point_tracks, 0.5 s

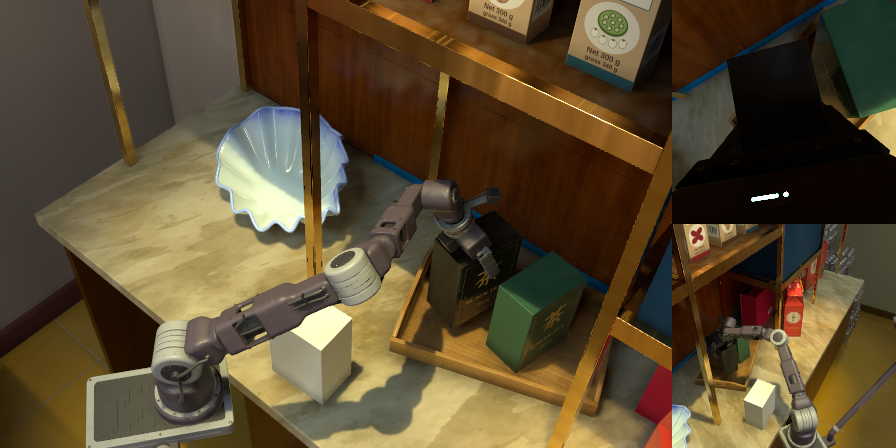R 285 63 1621, 38 45 81, 52 62 -59, 90. Camera 2263, 0 -69 -73
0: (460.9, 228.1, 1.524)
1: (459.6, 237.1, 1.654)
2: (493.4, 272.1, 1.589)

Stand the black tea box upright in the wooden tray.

0: (459.6, 235.5, 1.540)
1: (459.3, 244.6, 1.667)
2: (491.0, 277.7, 1.606)
